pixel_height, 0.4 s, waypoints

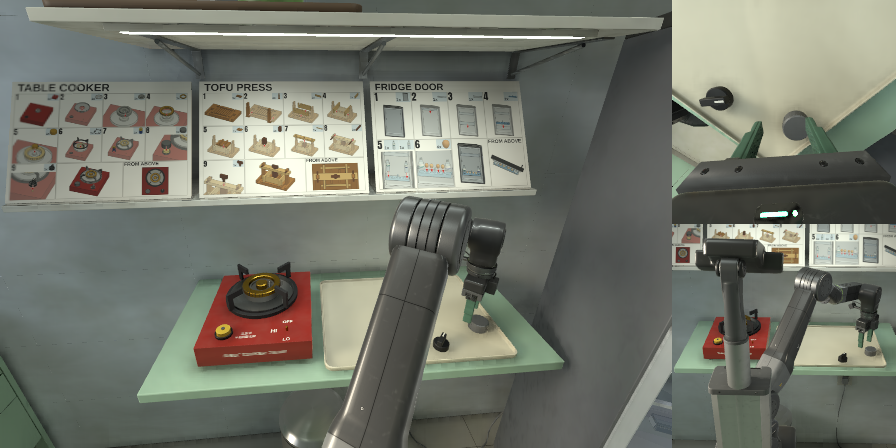R 361 554 670, -1 100 0, 58 0 82, 61. Base. Head -5 24. Camera 618, 0 41 91, 100 0 0

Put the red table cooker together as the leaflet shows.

R481310060501499500500 B500500500
